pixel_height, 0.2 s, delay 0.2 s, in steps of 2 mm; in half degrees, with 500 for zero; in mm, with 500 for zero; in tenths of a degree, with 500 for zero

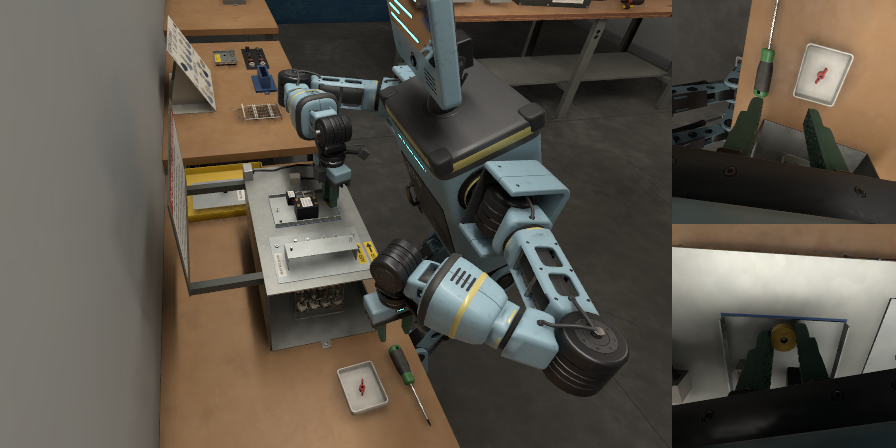R 29 733 930, 1 100 0, 52 -1 -85, 23. L 166 760 537, 13 99 4, -94 14 -32, 42. Base. Camera 1715, 4 66 75, 100 -6 0

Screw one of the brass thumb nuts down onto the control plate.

R329198491502610500477 L393330478500500500500 B500500500
